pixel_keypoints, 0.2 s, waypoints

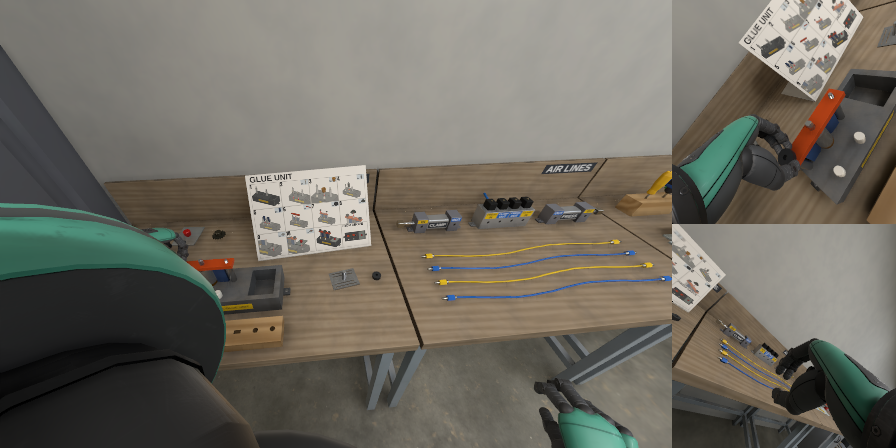R 345 294 401, 31 13 94, 11 -99 10, 19, tips 15 30 124, 24 64 125, 6 64 125, -10 40 66, -22 39 59. L -438 104 666, -1 77 63, -34 59 -73, 19, tips 23 -31 123, 24 -65 125, 5 -65 124, -10 -40 59, -21 -40 54. Base. Head 34 40. Camera 668, 0 -77 -64

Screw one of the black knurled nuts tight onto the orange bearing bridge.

R759849501708787500709745502r500500500l500500500 L320504500334565494345546506t498502500i500498500m500498500r500500500l500500500 B500499500 E496501
